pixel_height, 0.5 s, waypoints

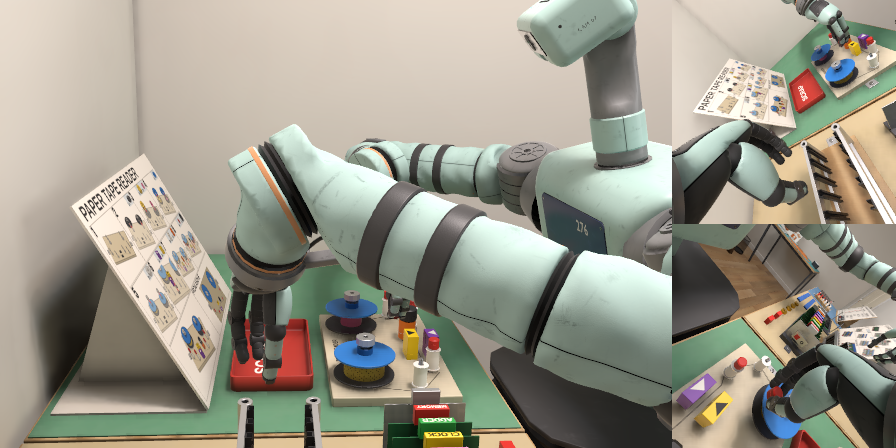R 93 336 860, 0 100 1, 13 1 -99, 8, tips 12 27 104, 20 48 106, 5 48 106. L -60 268 548, 0 100 -1, 42 -1 -91, 33, tips 13 -17 104, 18 -62 105, 3 -62 105. Base. Camera 438, 1 25 97, 100 -3 0

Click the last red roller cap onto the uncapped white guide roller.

R423341080499475500492t501508498i499495499m499497498 L260359171501500501499t500500500i500500500m500500500 B500500499
